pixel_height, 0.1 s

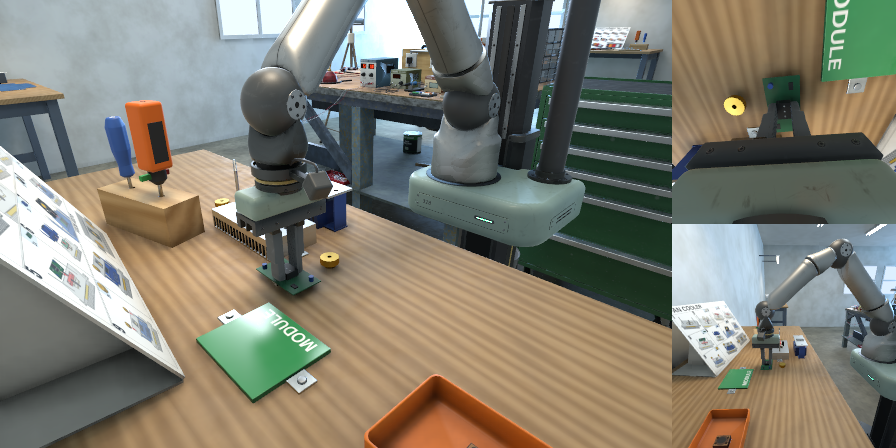R -75 298 501, 0 100 0, -75 0 -67, 19. Base. Camera 321, -1 42 91, 100 2 0

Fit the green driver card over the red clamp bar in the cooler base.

R286260031500500500481 B500500500
